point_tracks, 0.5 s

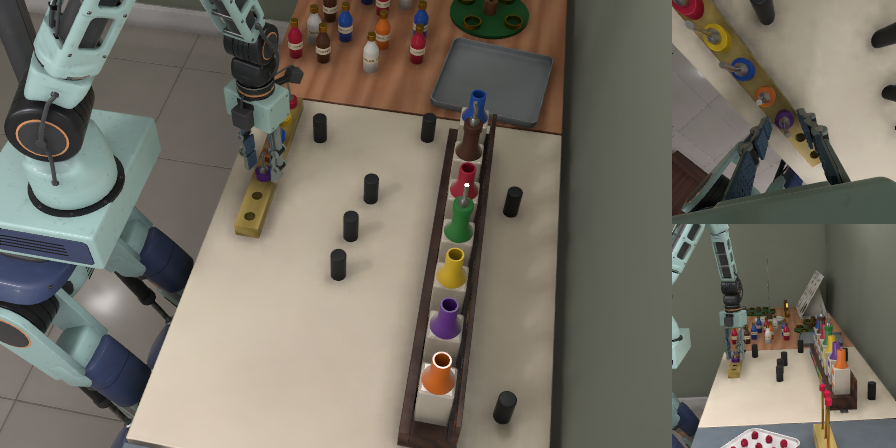R -133 -110 1466, 0 63 77, 83 43 -35, 48. Base. Camera 1903, 0 -63 -77
0: (257.6, 114.5, 1.373)
1: (247.7, 155.5, 1.477)
2: (277.1, 170.5, 1.454)
base: (0.000, 0.000, 0.000)

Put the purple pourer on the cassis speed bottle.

0: (257.9, 117.8, 1.377)
1: (258.1, 163.4, 1.474)
2: (266.8, 167.9, 1.467)
